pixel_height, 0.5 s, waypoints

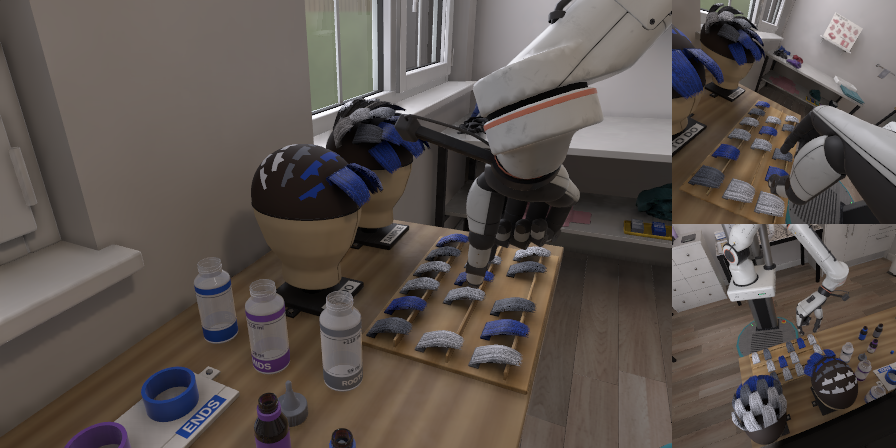R 186 303 557, -10 98 17, 52 -9 85, 26, tips 21 34 177, 22 100 178, 9 62 105, -14 57 94, -31 55 85. Base. Camera 449, -2 39 92, 100 4 0

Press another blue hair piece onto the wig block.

R509305071473495473499t500499500i500499500m500500500r500500500l500500500
